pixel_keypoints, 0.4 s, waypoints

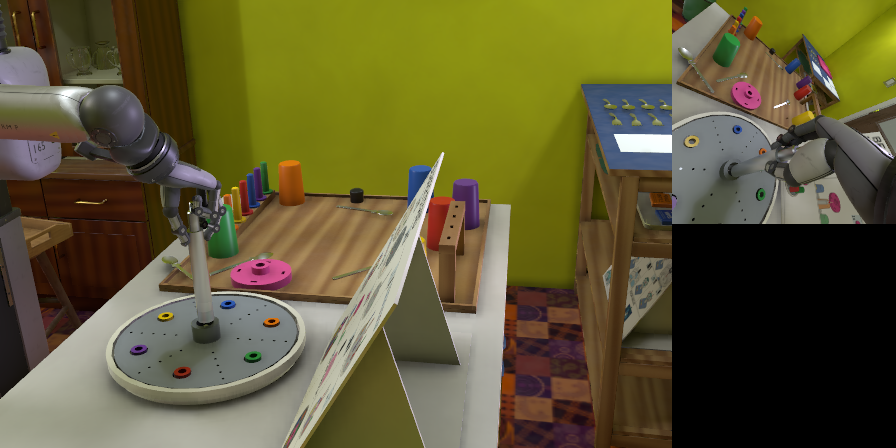R -184 13 973, 4 93 37, 71 -28 64, 14, tips 13 25 104, 20 50 106, 5 53 105, -9 36 47. Base. Camera 1336, -4 -93 -37

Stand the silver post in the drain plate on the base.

R347382500351518506365511497t503519493i497487495m500493497r500500500
